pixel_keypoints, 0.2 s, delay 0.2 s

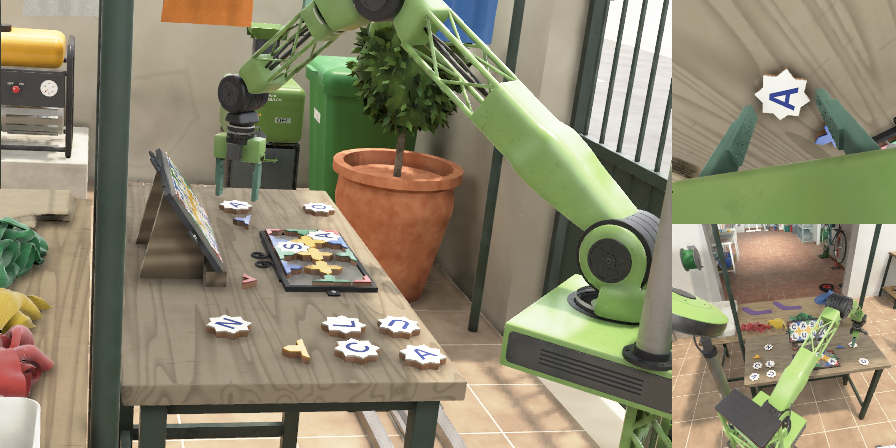R -232 -69 2419, -9 95 29, 96 16 -23, 78. Base. Camera 699, 9 -95 -29

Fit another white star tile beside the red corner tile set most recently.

R404382501381450501420460501 B500500500
